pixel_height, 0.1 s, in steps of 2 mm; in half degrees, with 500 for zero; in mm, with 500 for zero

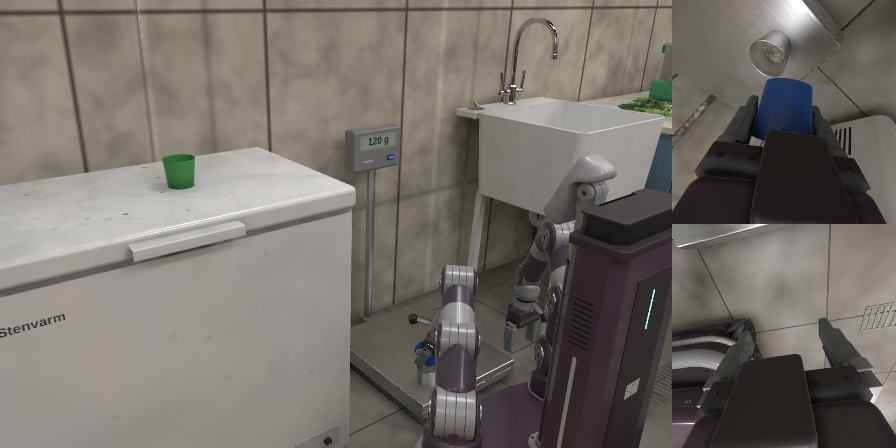R 564 976 1514, 0 100 -1, 82 1 58, 94. L 283 1048 1561, -25 88 40, -48 25 -84, 70. Camera 1284, 0 36 93, 100 0 0

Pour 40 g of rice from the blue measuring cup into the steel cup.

R519341154500500500500 L419354120499515509491
